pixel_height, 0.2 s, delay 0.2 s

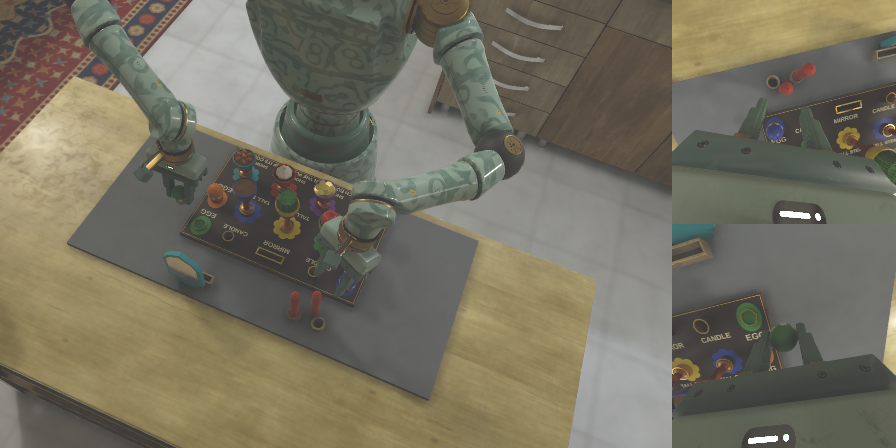R -237 1018 664, -6 99 -12, -93 -1 38, 34. L 80 958 449, -26 94 -23, -67 0 74, 46. Base. Camera 1096, 8 86 51, 100 -9 0

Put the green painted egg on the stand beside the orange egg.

R196211076499500500498 L317286153505508493500 B500500500
